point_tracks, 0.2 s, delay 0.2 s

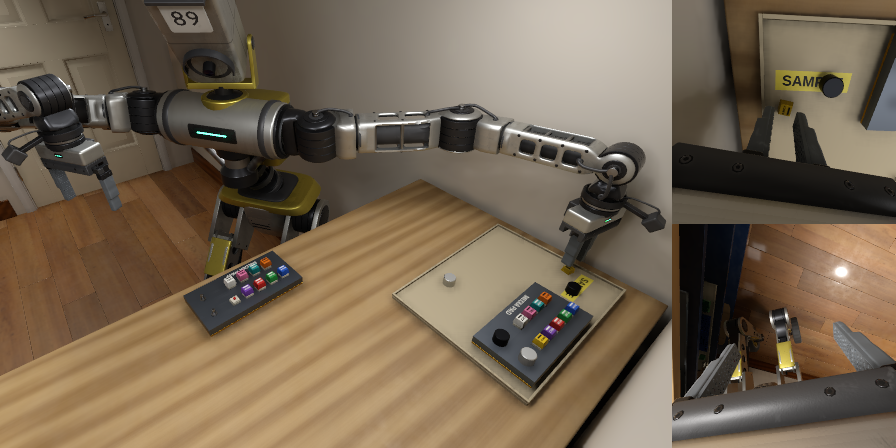R -496 -52 787, 0 80 60, -95 -19 26, 110. L 479 66 779, 0 80 59, -88 28 -38, 24. Base. Camera 563, 0 -80 -59
0: (65.7, 142.6, 0.715)
1: (116.1, 202.9, 0.770)
2: (65.9, 192.0, 0.804)
10: (597.3, 206.2, 0.708)
11: (566.1, 259.2, 0.771)
12: (580.1, 252.4, 0.787)
base: (0.000, 0.000, 0.000)

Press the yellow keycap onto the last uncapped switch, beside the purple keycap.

0: (65.6, 142.5, 0.715)
1: (116.0, 203.0, 0.769)
2: (65.8, 192.0, 0.803)
10: (596.3, 208.4, 0.709)
11: (565.3, 261.0, 0.772)
12: (579.5, 254.2, 0.789)
